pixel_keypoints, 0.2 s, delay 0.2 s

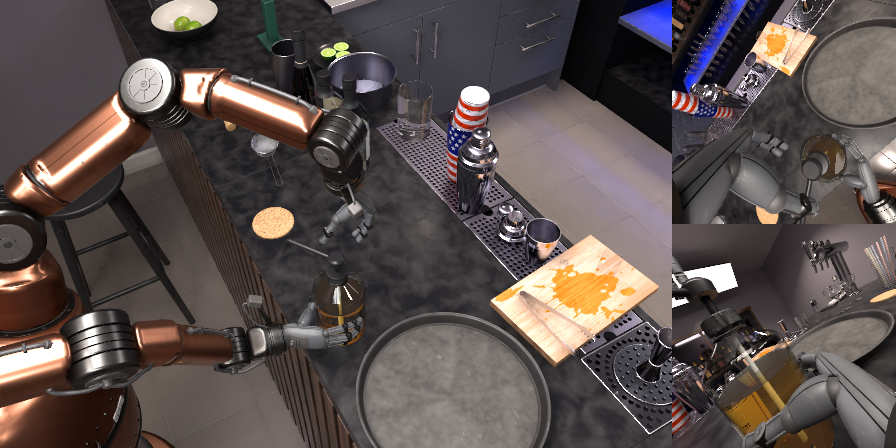R 0 166 1174, 59 -53 61, 81 40 -43, 81, tips 14 -10 103, 18 94 101, 3 94 104, -10 92 101. L 11 21 1041, -41 75 52, -74 6 -67, 67, tips 13 0 105, 19 -78 106, 5 -79 105, -9 -34 55. Camera 1055, -5 -67 -74

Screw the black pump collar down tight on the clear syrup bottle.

R461685499481609498519642500t501518504i500493503m499494501r500497501 L515442473487539495515505491t500500500i500500500m500499500r500500499
